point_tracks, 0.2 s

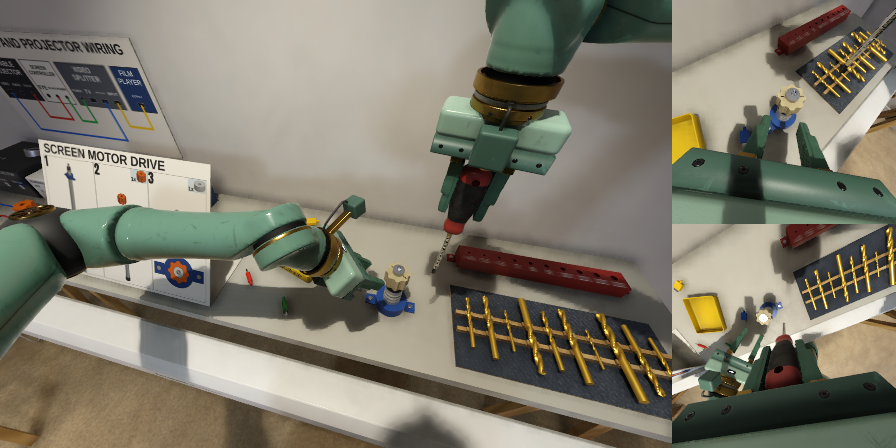R 163 -24 339, 0 73 69, 91 29 -30, 32. L 61 90 471, 62 35 70, 39 63 -67, 37. Base. Camera 524, 0 -72 -69
0: (502.7, 109.0, 0.256)
1: (440.6, 199.0, 0.346)
2: (483.2, 210.0, 0.331)
10: (325.8, 255.1, 0.388)
11: (377.1, 285.3, 0.452)
12: (361.8, 261.3, 0.490)
base: (0.000, 0.000, 0.000)

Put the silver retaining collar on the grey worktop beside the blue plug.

0: (558.7, 119.1, 0.235)
1: (491.3, 215.9, 0.320)
2: (509.5, 221.9, 0.312)
10: (351.9, 236.6, 0.376)
11: (392.4, 276.7, 0.445)
12: (375.4, 253.2, 0.483)
